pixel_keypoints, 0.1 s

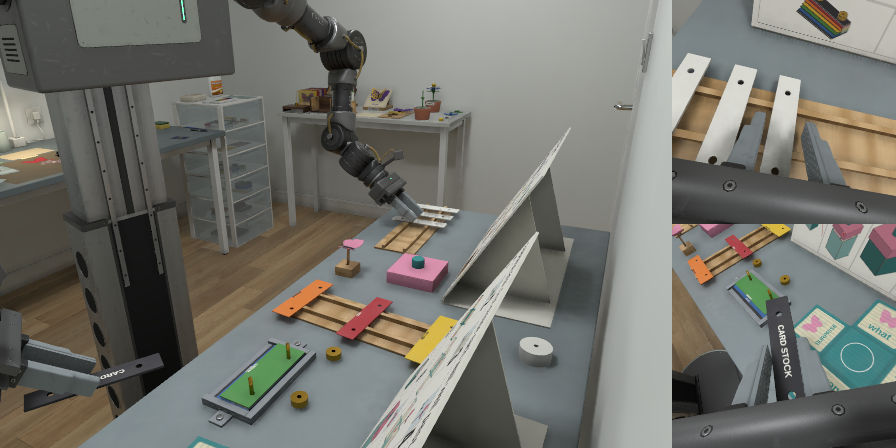R -275 164 544, 70 41 58, 50 31 -81, 27. L 202 -26 1286, 71 69 -13, -48 33 -81, 38. Base. Camera 487, -3 -93 -37

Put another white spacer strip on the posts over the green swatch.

R132679500246708497250740504 L544439502573492502581481502 B500500500
